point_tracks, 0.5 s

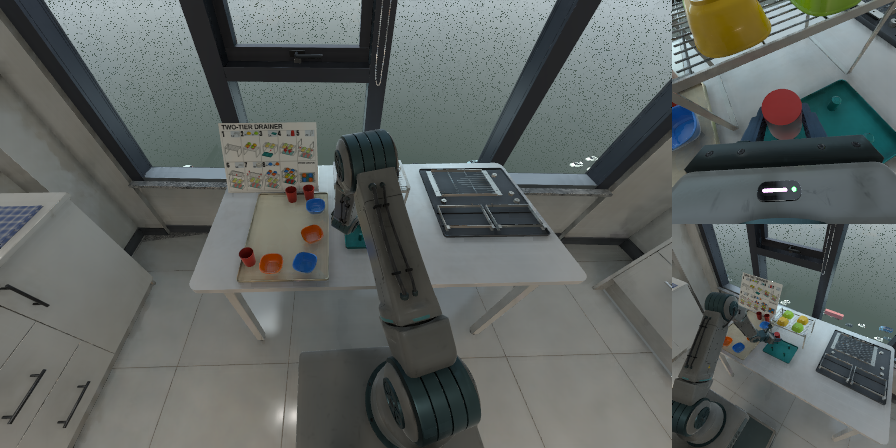R 94 -43 997, 30 -15 94, 93 28 -25, 47. Base. Camera 790, 0 -66 -75
0: (351.7, 215.9, 0.884)
1: (350.9, 209.9, 1.005)
2: (367.0, 214.5, 0.989)
base: (0.000, 0.000, 0.000)

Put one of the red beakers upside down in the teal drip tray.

0: (351.7, 218.3, 0.893)
1: (351.1, 212.2, 1.014)
2: (366.6, 216.6, 0.998)
